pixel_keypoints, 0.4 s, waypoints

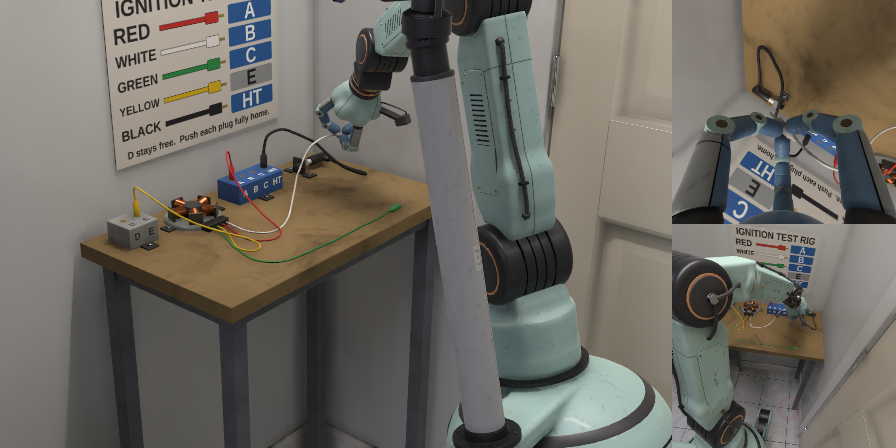R 9 -168 1812, -27 50 82, -73 45 -52, 7, tips 0 -10 130, 11 5 132, -12 5 132. Base. Camera 1480, 1 -92 -40

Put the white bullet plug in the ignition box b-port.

R512298502484361491476362491t500500501i490499493m511499493 B500500500
